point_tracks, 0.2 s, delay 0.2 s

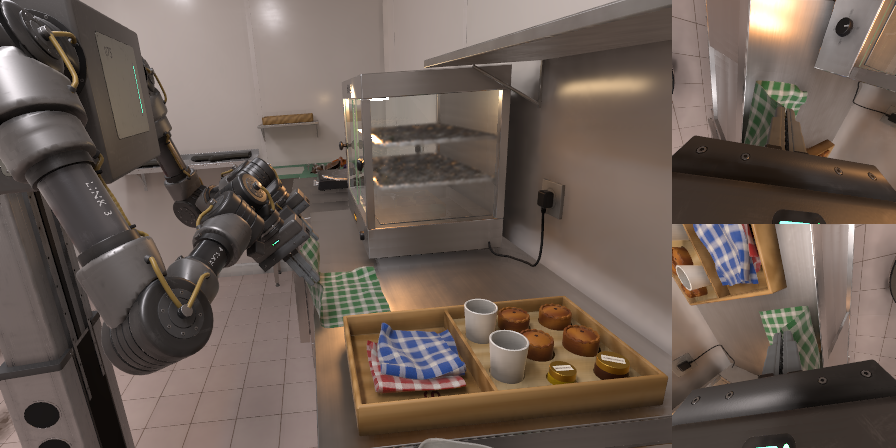R -48 106 816, 62 74 27, -78 61 13, 2. L -60 34 1049, 65 71 28, 76 -63 -15, 2. Base. Camera 456, -7 -95 -30
0: (271.2, 232.3, 0.783)
1: (315.1, 273.0, 0.814)
2: (306.7, 279.4, 0.817)
10: (279.8, 202.7, 1.015)
11: (315.0, 233.8, 1.047)
12: (308.6, 239.1, 1.051)
base: (0.000, 0.000, 0.000)

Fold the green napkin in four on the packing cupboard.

0: (307.3, 229.1, 0.790)
1: (345.3, 272.9, 0.823)
2: (336.4, 278.5, 0.825)
10: (306.5, 201.7, 1.014)
11: (338.1, 234.2, 1.055)
12: (331.8, 238.5, 1.058)
